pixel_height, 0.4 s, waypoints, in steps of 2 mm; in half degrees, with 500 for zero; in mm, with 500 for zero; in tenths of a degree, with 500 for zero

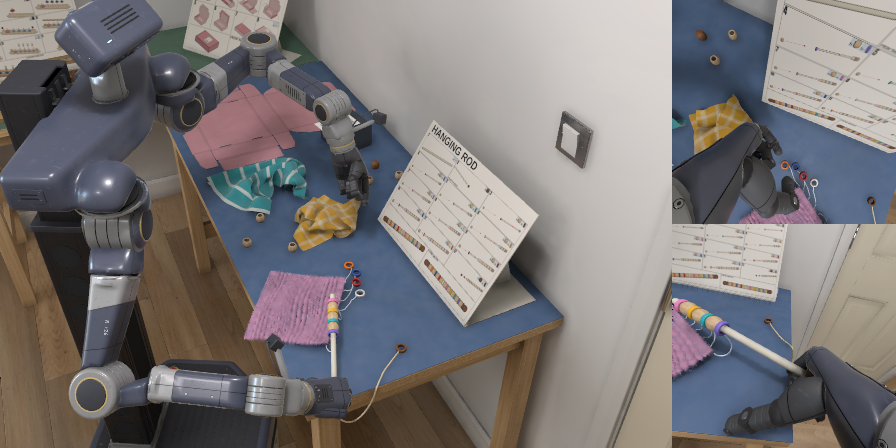R -38 1176 892, -1 90 44, 98 -7 16, 36, tips 60 -13 115, 21 42 62, 5 33 87, -10 37 59, -15 24 69. L 37 1020 1329, 10 62 -78, -26 -74 -62, 20, tips 16 -23 106, 17 -72 108, 6 -43 74, -10 -40 66, -22 -39 60. Base. Camera 1953, -1 63 78, 100 2 0

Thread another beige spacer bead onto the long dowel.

R330397389500500500499t500500501i500500500m500500501r499503498l502500499 L373183463521498503500t500500501i500501500m500500500r500500500l500500500 B500500500
